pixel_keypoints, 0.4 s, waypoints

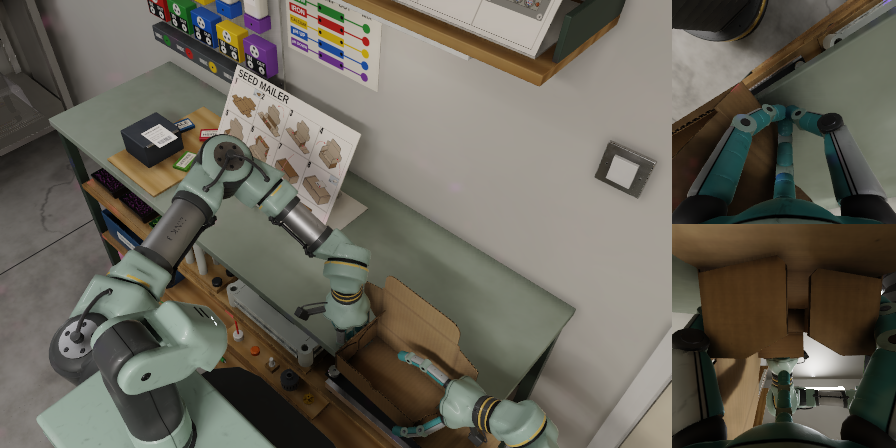R 152 303 1159, -67 -13 73, -74 5 -67, 141, tips 0 -75 148, 79 48 139, -58 33 149. L 21 235 1266, 1 69 72, -70 -51 50, 0, tips 0 9 147, 6 -1 147, -7 -2 147. Base. Camera 1106, 0 -69 -72

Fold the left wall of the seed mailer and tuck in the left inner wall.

R629767501601722497551747505t501502501i495498503m500500500 L511620501507666501514675502t500495498i494500497m506501497 B500500500
